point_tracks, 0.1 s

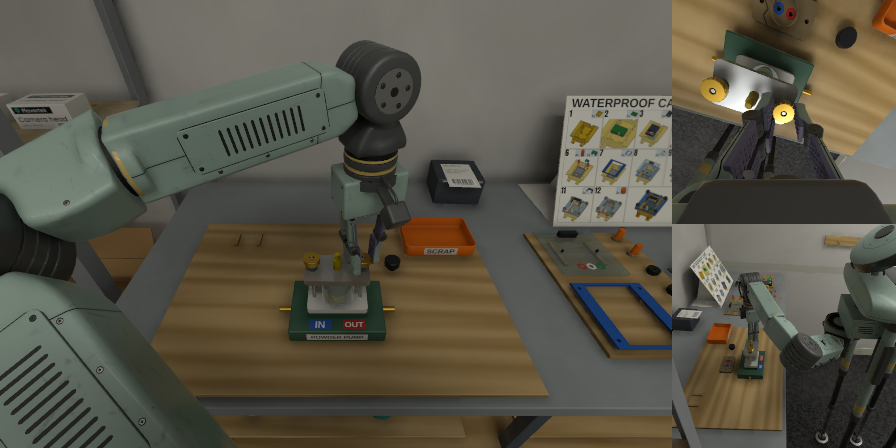R 41 46 481, 0 77 63, 94 -22 26, 22. Base. Head 0 39. Camera 1356, 0 -78 -63
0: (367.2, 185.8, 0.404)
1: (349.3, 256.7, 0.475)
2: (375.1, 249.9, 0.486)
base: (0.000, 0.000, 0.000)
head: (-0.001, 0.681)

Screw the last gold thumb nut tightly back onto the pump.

0: (367.0, 185.8, 0.405)
1: (351.0, 253.0, 0.481)
2: (373.8, 253.8, 0.480)
